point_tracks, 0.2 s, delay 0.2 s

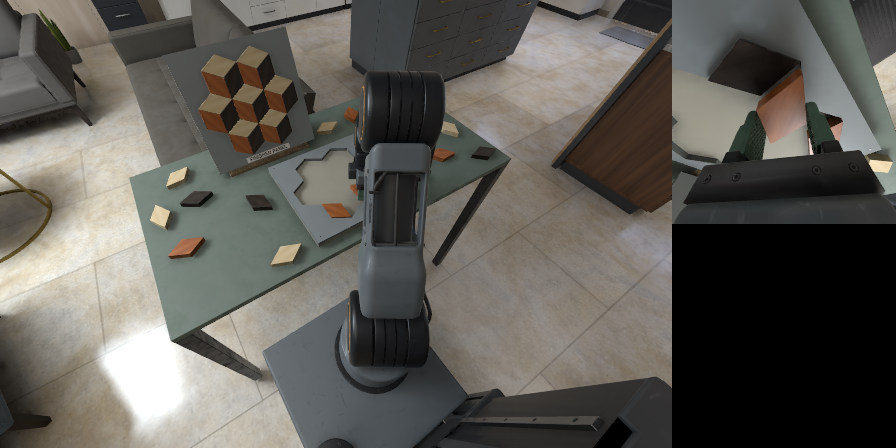R 82 -106 841, 0 57 82, 2 82 -57, 51. Base. Camera 1530, 0 -57 -82
0: (366.0, 157.5, 0.743)
1: (361.3, 179.2, 0.861)
2: (363.2, 196.9, 0.821)
base: (0.000, 0.000, 0.000)

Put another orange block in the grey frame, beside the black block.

0: (365.4, 162.6, 0.757)
1: (360.9, 183.7, 0.875)
2: (362.6, 200.4, 0.836)
